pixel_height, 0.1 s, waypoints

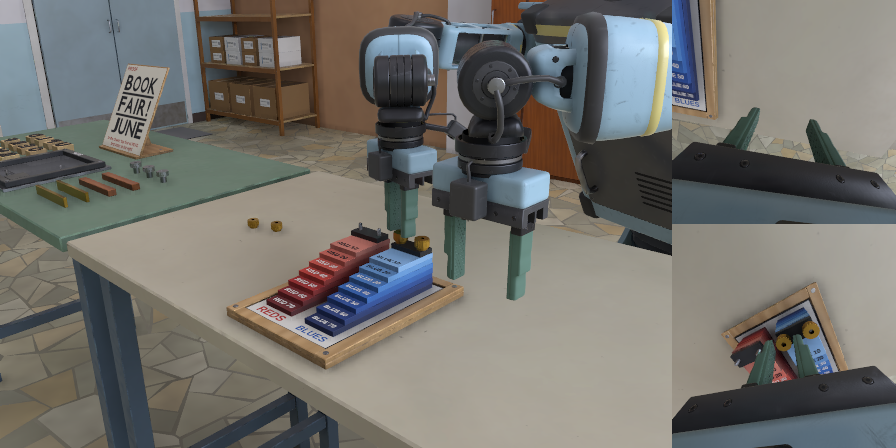R 80 331 915, -1 100 1, 48 1 -88, 26. L 146 298 652, -1 100 0, 68 1 -73, 66. Base. Camera 434, -2 33 94, 100 5 0

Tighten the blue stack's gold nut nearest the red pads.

R400228098501471500500 L484275136500500500500 B500500500
